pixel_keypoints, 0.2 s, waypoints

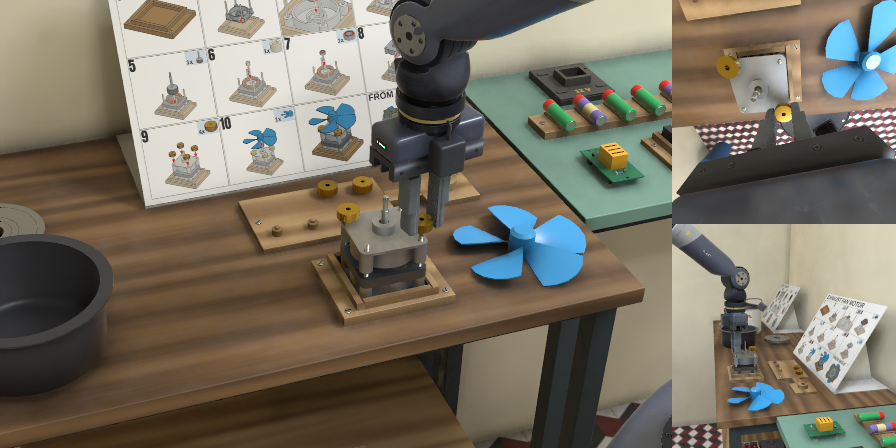R 92 -7 1197, -1 83 56, 86 -28 42, 22. Base. Camera 772, 1 -83 -56

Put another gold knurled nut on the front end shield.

R590347500576497504592488497
